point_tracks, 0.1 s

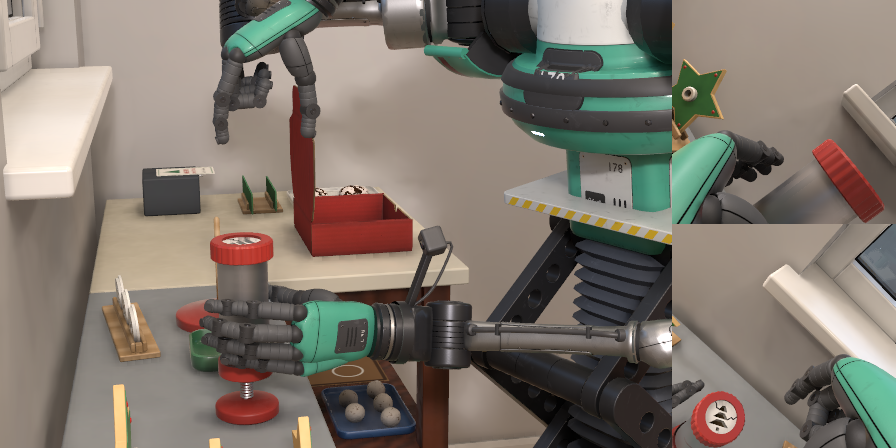R -74 -99 1067, 2 97 25, -95 9 -30, 52, tips 15 1 124, 15 92 126, 6 44 75, -10 40 66, -22 39 60. L -97 81 1065, -92 -18 36, 38 -12 92, 96, tips 15 12 123, 21 -106 124, 4 -106 125, -13 -107 122, -28 -104 102. Camera 453, -1 -97 -24
0: (260.1, 9.7, 1.037)
1: (297.4, 125.3, 1.077)
2: (230.2, 129.8, 1.056)
3: (0.015, 0.001, 0.124)
4: (0.015, 0.092, 0.126)
5: (0.006, 0.044, 0.075)
6: (-0.010, 0.040, 0.066)
7: (-0.022, 0.039, 0.060)
10: (348.3, 326.1, 1.022)
11: (266.4, 290.7, 1.118)
12: (214.6, 312.1, 1.012)
13: (0.015, 0.012, 0.123)
14: (0.021, -0.106, 0.124)
15: (0.004, -0.106, 0.125)
16: (-0.013, -0.107, 0.122)
17: (-0.028, -0.104, 0.102)

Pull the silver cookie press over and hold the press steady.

0: (259.9, 15.0, 1.016)
1: (298.7, 134.6, 1.046)
2: (228.1, 135.4, 1.046)
4: (0.015, 0.092, 0.125)
5: (0.006, 0.043, 0.075)
6: (-0.010, 0.040, 0.067)
7: (-0.021, 0.039, 0.060)
10: (322.3, 322.2, 1.034)
11: (243.4, 288.1, 1.130)
12: (189.7, 309.0, 1.023)
